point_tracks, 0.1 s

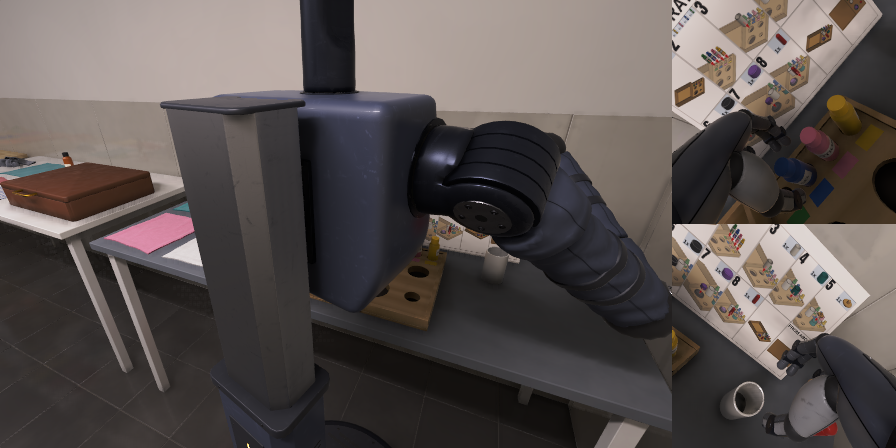R 433 -13 809, 2 90 43, 33 -41 85, 54, tips 15 12 124, 24 82 126, 7 81 126, -10 41 66, -22 39 60. L 199 31 958, 1 90 44, -67 33 -66, 54, tips 15 -12 125, 24 -81 125, 6 -82 126, -10 -40 66, -21 -39 59. Base. Camera 534, -2 -90 -43
0: (516.9, 171.9, 0.757)
1: (507.9, 223.9, 0.777)
2: (504.3, 212.2, 0.840)
3: (0.015, 0.012, 0.124)
4: (0.024, 0.082, 0.126)
5: (0.007, 0.081, 0.126)
6: (-0.010, 0.041, 0.066)
7: (-0.022, 0.039, 0.060)
10: (404.7, 195.9, 0.906)
11: (394.5, 237.8, 0.934)
12: (407.7, 229.1, 0.983)
13: (0.015, -0.012, 0.125)
14: (0.024, -0.081, 0.125)
15: (0.006, -0.082, 0.126)
16: (-0.010, -0.040, 0.066)
17: (-0.021, -0.039, 0.059)
base: (0.000, 0.000, 0.000)

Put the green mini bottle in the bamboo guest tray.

0: (517.0, 171.9, 0.757)
1: (507.9, 224.0, 0.777)
2: (504.3, 212.2, 0.840)
7: (-0.021, 0.039, 0.060)
10: (405.5, 185.7, 0.894)
11: (395.1, 228.5, 0.921)
12: (408.5, 220.2, 0.971)
